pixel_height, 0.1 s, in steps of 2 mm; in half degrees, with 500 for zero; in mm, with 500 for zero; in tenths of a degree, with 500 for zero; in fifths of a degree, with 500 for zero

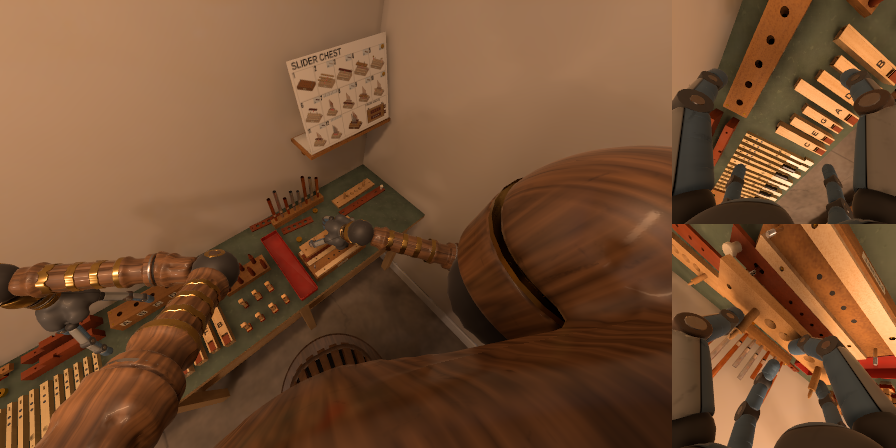R -30 813 502, -38 78 49, -79 0 -61, 152, tips 0 -87 180, 22 0 179, 0 85 180, -22 0 179. L -703 736 153, 0 100 0, 91 0 42, 195, tips 0 110 179, 110 0 179, 0 -110 179, -110 0 179. Base. Head -25 56. Camera 1716, 0 83 55, 100 0 0

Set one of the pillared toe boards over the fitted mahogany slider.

R327234445499500500485t500511501i500500500m499485500r500500500 L109313490 B500500500 E501500
